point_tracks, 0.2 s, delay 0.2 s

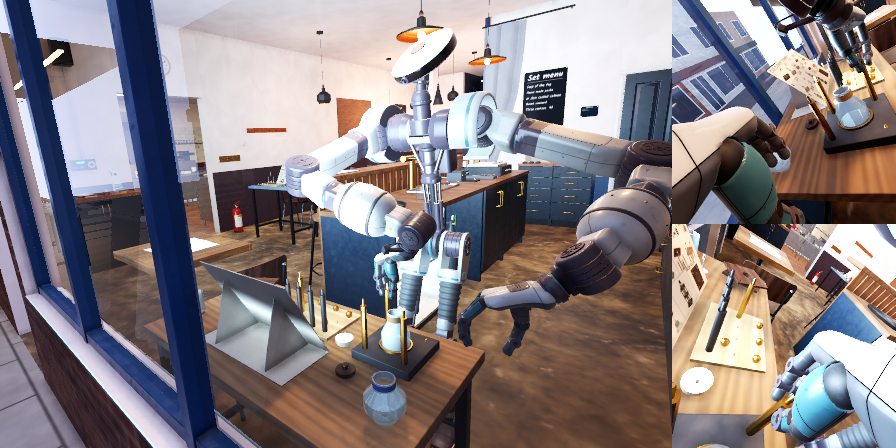R 163 209 1109, 4 97 26, -40 -22 89, 9, tips 21 41 154, 34 71 155, 10 70 155. L 338 260 786, -20 94 27, 96 24 -14, 68, tips 21 -14 153, 34 -102 155, 9 -102 154. Base. Camera 1338, -6 -97 -22
0: (386.8, 253.6, 1.077)
1: (389.4, 291.5, 1.096)
2: (384.5, 287.9, 1.121)
3: (0.021, 0.041, 0.154)
4: (0.034, 0.071, 0.155)
5: (0.010, 0.070, 0.155)
10: (504.9, 292.1, 0.754)
11: (507.4, 345.9, 0.780)
12: (467.1, 334.4, 0.792)
13: (0.021, -0.014, 0.153)
14: (0.034, -0.102, 0.155)
15: (0.009, -0.102, 0.154)
base: (0.000, 0.000, 0.000)

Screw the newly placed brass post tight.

0: (386.9, 253.8, 1.077)
1: (388.7, 291.2, 1.099)
2: (385.4, 288.7, 1.117)
3: (0.023, 0.060, 0.148)
4: (0.033, 0.065, 0.152)
5: (0.009, 0.064, 0.152)
10: (505.0, 292.2, 0.754)
11: (507.5, 346.0, 0.780)
12: (467.1, 334.5, 0.792)
